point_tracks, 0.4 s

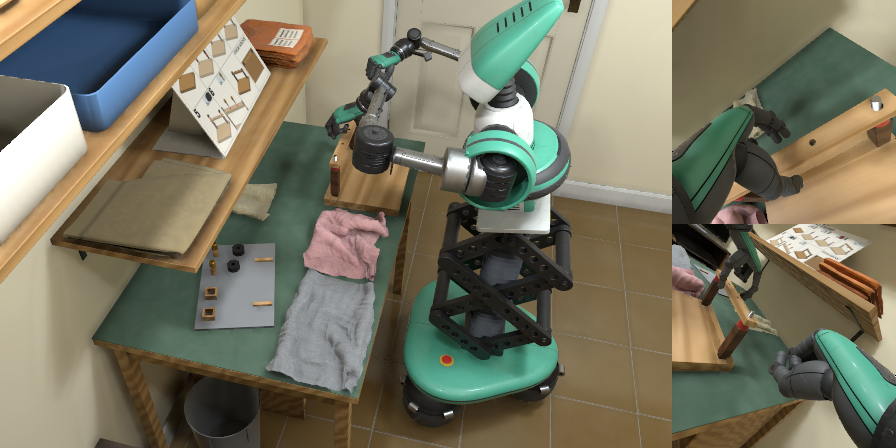R 126 -461 2170, -40 85 34, -68 -2 -74, 0, tips 35 65 102, 20 42 64, 5 40 64, -10 38 59, -22 37 55. L 29 -272 1965, -2 72 70, 97 17 -15, 52, tips 14 -13 125, 24 -80 126, 7 -80 126, -10 -40 65, -22 -40 59. Base. Camera 1286, 0 -74 -67
0: (387.5, 54.0, 2.129)
1: (374.1, 87.8, 2.177)
2: (370.4, 86.7, 2.163)
3: (0.035, 0.065, 0.102)
4: (0.020, 0.042, 0.064)
5: (0.005, 0.040, 0.064)
6: (-0.010, 0.038, 0.059)
7: (-0.022, 0.037, 0.055)
10: (345.7, 101.2, 1.881)
11: (356.1, 136.1, 1.960)
12: (333.0, 132.6, 1.970)
13: (0.014, -0.013, 0.125)
14: (0.024, -0.080, 0.126)
15: (0.007, -0.080, 0.126)
16: (-0.010, -0.040, 0.065)
17: (-0.022, -0.040, 0.059)
base: (0.000, 0.000, 0.000)

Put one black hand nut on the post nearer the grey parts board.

0: (387.6, 54.0, 2.129)
1: (374.2, 87.7, 2.177)
2: (370.4, 86.7, 2.163)
3: (0.035, 0.065, 0.103)
6: (-0.009, 0.037, 0.059)
7: (-0.021, 0.037, 0.055)
10: (345.9, 90.6, 1.855)
11: (356.4, 126.5, 1.933)
12: (333.0, 122.9, 1.944)
13: (0.015, -0.012, 0.125)
15: (0.007, -0.081, 0.126)
16: (-0.010, -0.040, 0.066)
17: (-0.022, -0.039, 0.059)
